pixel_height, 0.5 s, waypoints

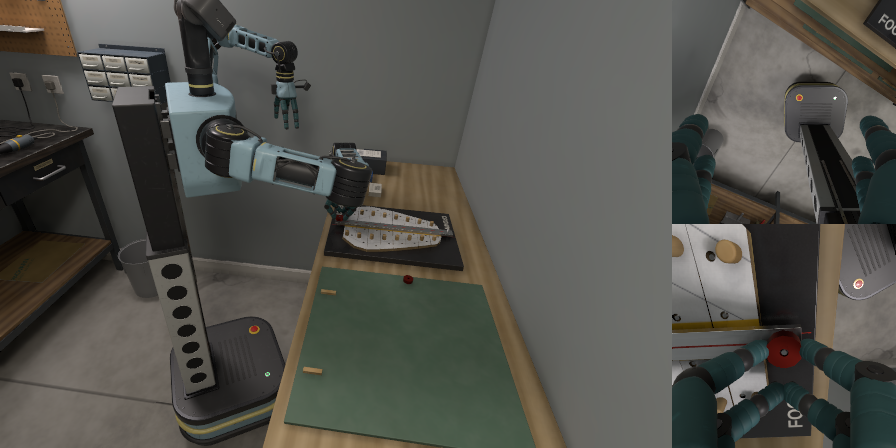R 46 620 1046, 1 100 8, -99 0 16, 20, tips 18 -18 131, 19 18 131, -19 5 127, -19 -6 127. L -161 386 1293, 0 100 0, 40 0 -92, 112, tips 19 66 131, 19 -66 131, -19 -66 131, -19 66 131. Base. Camera 678, 3 54 84, 100 -5 0

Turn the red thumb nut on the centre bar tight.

R344214059500621499485t500515494i500477490m500491495r500508496 L285119293500500500500 B500500500
